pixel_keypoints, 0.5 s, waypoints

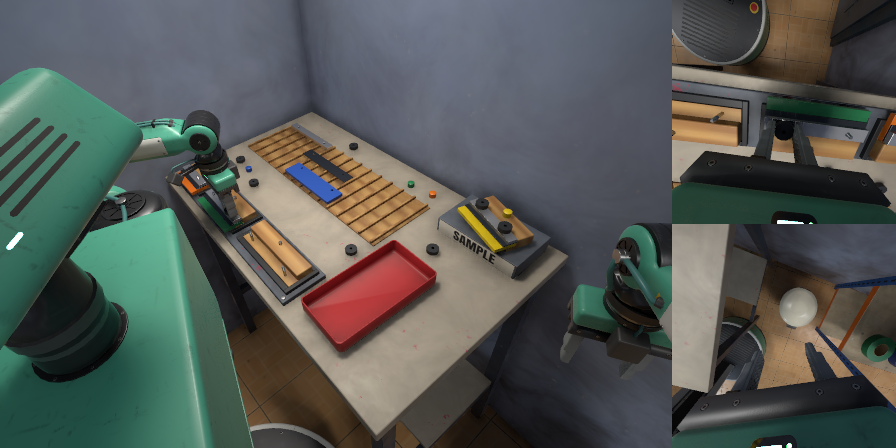R 356 186 535, 9 73 68, 92 20 -34, 61. L -258 -38 946, 9 72 68, -59 -52 62, 25. Base. Camera 652, -9 -72 -68

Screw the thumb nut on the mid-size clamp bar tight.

R795626498725689499791716501 L379414501386468502401482498 B500500500
